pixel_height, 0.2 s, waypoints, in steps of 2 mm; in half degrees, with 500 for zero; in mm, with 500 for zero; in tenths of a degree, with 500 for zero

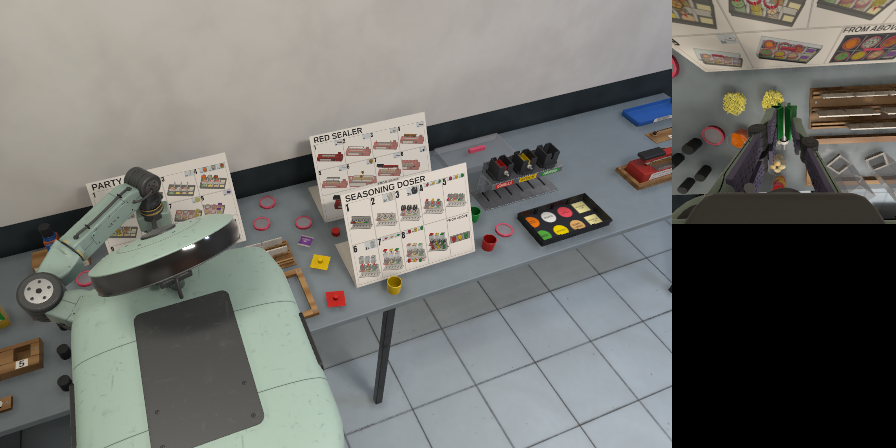R -501 1171 1035, -1 100 1, 95 0 31, 18. Base. Camera 2107, 0 72 69, 100 0 0

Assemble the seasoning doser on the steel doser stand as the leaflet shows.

R197229483499503499497 B500499500
